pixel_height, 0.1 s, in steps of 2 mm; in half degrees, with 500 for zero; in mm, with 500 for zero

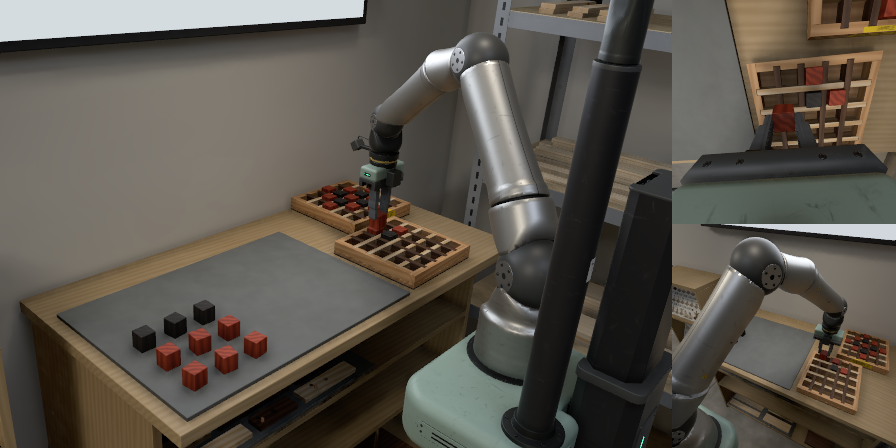R 141 607 1464, 0 100 0, 66 0 75, 30. Camera 1530, 3 40 91, 100 -6 0

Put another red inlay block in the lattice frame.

R380217451501500500470
